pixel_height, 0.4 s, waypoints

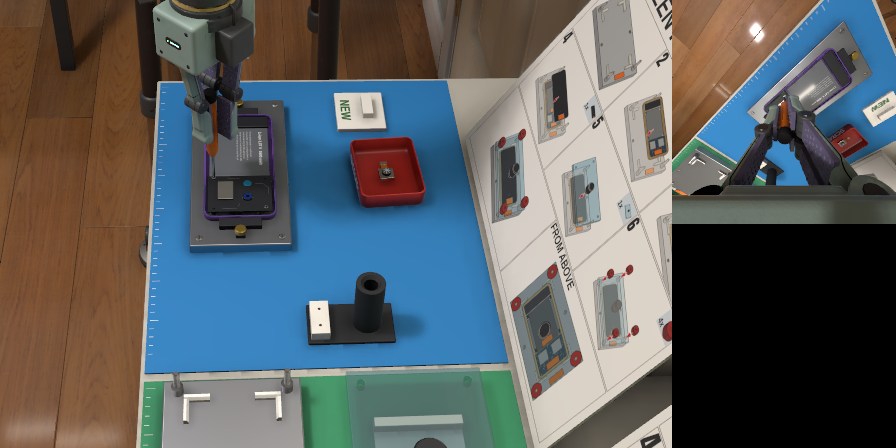R -90 746 847, 0 100 0, 62 0 78, 9. Camera 851, 3 72 69, 100 -5 0

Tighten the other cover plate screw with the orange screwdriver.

R209121103500554500491
